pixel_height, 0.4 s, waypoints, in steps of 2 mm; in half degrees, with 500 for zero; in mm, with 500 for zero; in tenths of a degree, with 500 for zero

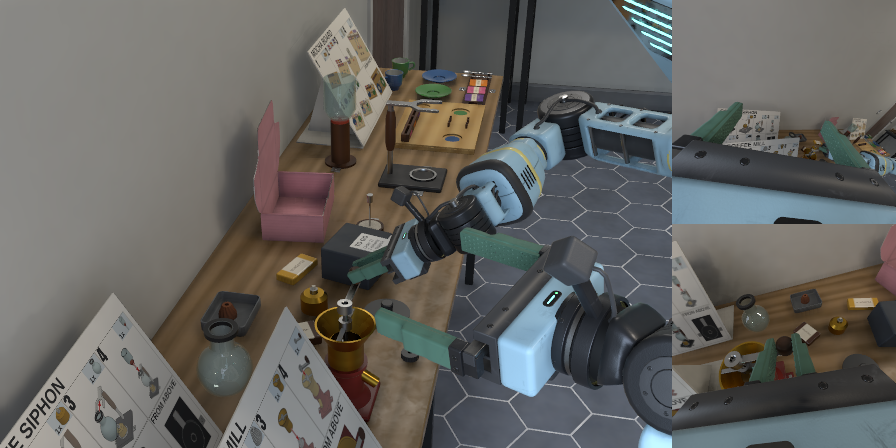R 25 779 1201, -80 55 24, 27 -2 96, 22. L 75 392 586, -75 7 65, 64 -16 75, 110. Base. Camera 1792, -1 50 87, 100 2 0

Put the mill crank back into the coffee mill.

R358278499500500500479 L434281700 B500500500
